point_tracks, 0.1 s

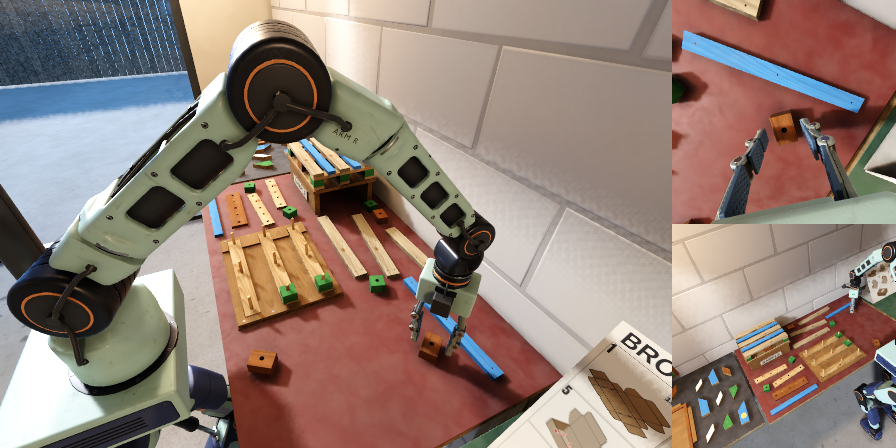R 201 235 668, 0 81 59, 88 28 -39, 58. Base. Camera 630, -1 -81 -59
0: (443.4, 298.0, 0.597)
1: (413.9, 329.3, 0.683)
2: (451.4, 345.0, 0.653)
base: (0.000, 0.000, 0.000)

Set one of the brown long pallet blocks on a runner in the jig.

0: (441.7, 303.5, 0.606)
1: (412.7, 333.7, 0.692)
2: (450.0, 349.5, 0.661)
